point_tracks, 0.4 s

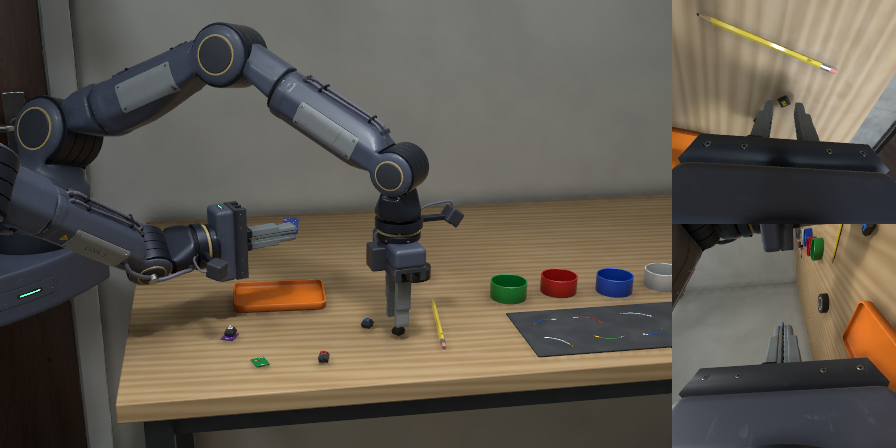R -77 13 1433, 90 -15 41, 1 95 32, 1. L 92 133 1377, 1 94 33, 26 31 -91, 28. Camera 1413, -1 -95 -33
0: (212.1, 243.0, 1.384)
1: (285.5, 224.7, 1.430)
2: (285.8, 237.5, 1.437)
10: (397.7, 236.9, 1.338)
11: (401.9, 318.7, 1.355)
12: (391.6, 305.8, 1.399)

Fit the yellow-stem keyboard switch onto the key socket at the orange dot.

0: (212.1, 243.0, 1.384)
1: (285.4, 225.0, 1.430)
2: (285.7, 237.1, 1.437)
10: (398.3, 240.8, 1.340)
11: (391.3, 322.1, 1.359)
12: (402.9, 309.8, 1.400)
